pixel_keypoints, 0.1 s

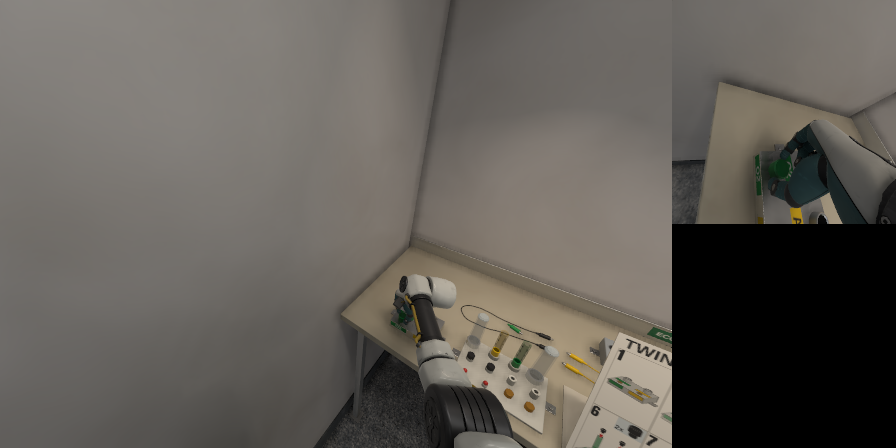R 220 302 819, 0 87 49, -29 -46 84, 18, tips 16 23 124, 15 68 125, 7 45 69, -10 41 62, -21 41 57. Base. Camera 719, 0 -87 -49

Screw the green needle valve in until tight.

R570594500567639506563628495t484504500i514496500m500500499r500500500l500500500 B500500500
